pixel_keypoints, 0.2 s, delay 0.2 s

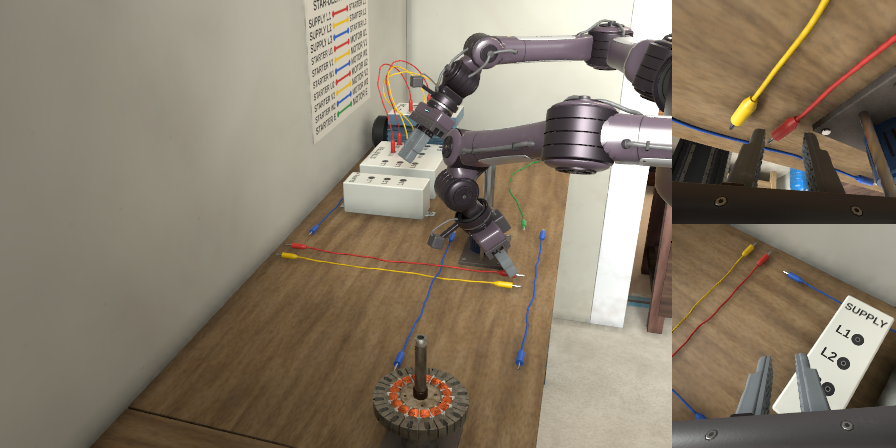R 163 -158 1493, -57 81 15, -33 -39 86, 21. L 336 80 1283, 56 69 46, -16 -45 88, 34. Base. Camera 667, -5 -90 -43

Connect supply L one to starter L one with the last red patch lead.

R600331500 L640498501663551500674571500 B500500500
